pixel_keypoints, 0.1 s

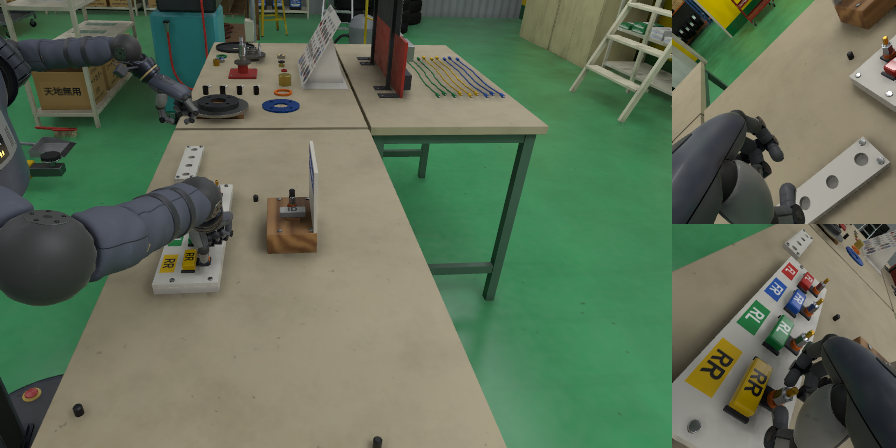R -254 63 991, -3 82 57, -14 -56 81, 11, tips 18 28 106, 17 66 108, 6 44 74, -10 40 64, -22 39 58. L -417 -264 1348, 2 85 53, -100 1 3, 14, tips 17 -27 106, 18 -67 108, 7 -44 74, -10 -40 66, -21 -39 60. Base. Camera 621, 3 -85 -52

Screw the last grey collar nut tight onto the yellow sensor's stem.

R365470501372555499367538501t500500499i500500500m500500500r500500501l500500500 L336285500340352500350352500t500500500i499500500m500500500l500500500 B500500500
